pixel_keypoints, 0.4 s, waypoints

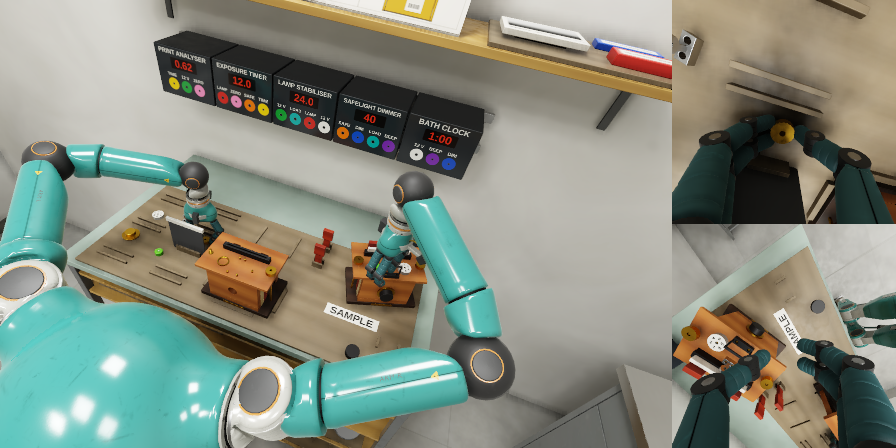R 111 110 784, -12 72 68, -72 41 -56, 29, tips 0 -24 145, 12 22 147, -12 22 146. L -395 45 1051, -13 72 68, 99 15 3, 19, tips 0 19 145, 12 -18 146, -12 -17 146. Base. Camera 823, 13 -72 -68

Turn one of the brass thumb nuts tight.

R561516500556562502540580498t500500500i500499500m500499500 L364474497373520497366518498t500488495i500509497m500510497
